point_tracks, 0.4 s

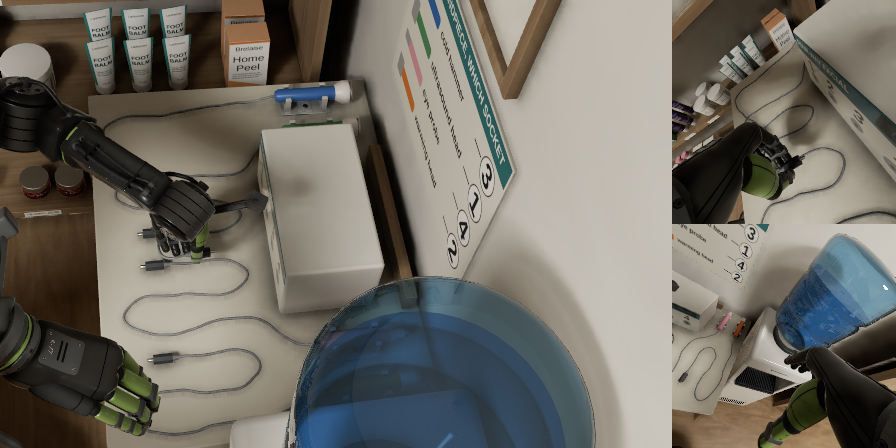R -254 172 961, -12 52 84, 99 14 6, 96, tips 15 -12 123, 21 106 124, 4 106 125, -13 107 122, -28 104 102. L -218 43 1419, -2 69 72, 27 70 -66, 8, tips 16 -37 123, 20 -62 126, 4 -59 125, -12 -56 122, -27 -56 109. Base. Camera 1309, 12 -52 -84
0: (78.5, 340.2, 0.859)
1: (35.3, 380.8, 0.957)
2: (147.0, 394.8, 0.964)
3: (0.015, -0.012, 0.123)
4: (0.021, 0.106, 0.124)
5: (0.004, 0.106, 0.125)
6: (-0.013, 0.107, 0.122)
7: (-0.028, 0.104, 0.102)
10: (186.2, 194.9, 1.333)
11: (195.4, 257.3, 1.410)
12: (192.3, 244.3, 1.429)
13: (0.016, -0.037, 0.123)
14: (0.020, -0.062, 0.126)
15: (0.004, -0.059, 0.125)
16: (-0.012, -0.056, 0.122)
17: (-0.027, -0.056, 0.109)
base: (0.000, 0.000, 0.000)

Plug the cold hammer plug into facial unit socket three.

0: (78.4, 340.2, 0.859)
1: (35.2, 380.8, 0.957)
2: (146.9, 394.8, 0.964)
10: (207.5, 191.3, 1.343)
11: (215.0, 251.6, 1.423)
12: (213.0, 242.4, 1.436)
13: (0.018, -0.058, 0.114)
14: (0.020, -0.045, 0.120)
15: (0.005, -0.053, 0.123)
16: (-0.012, -0.054, 0.122)
